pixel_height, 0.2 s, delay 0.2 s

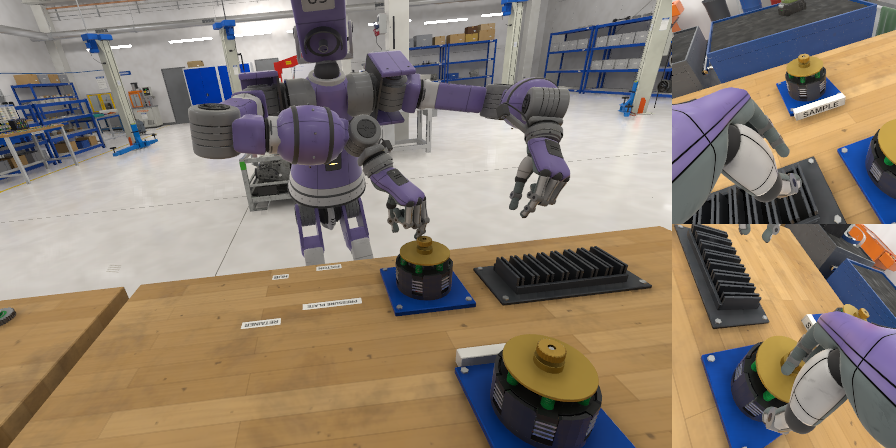R 124 320 638, 0 100 0, 69 0 -72, 26, tips 15 18 124, 15 74 125, 7 44 74, -10 40 66. L 341 273 607, -37 93 -2, -7 0 100, 11, tips 15 -28 124, 15 -66 126, 6 -43 74, -10 -40 66. Base. Camera 440, -4 41 91, 100 9 0

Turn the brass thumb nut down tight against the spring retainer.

R416235121500493500502t500500500i500504501m500500499r500500499 L519206168500500500499t500500500i500500500m500500500r500500500 B500500500
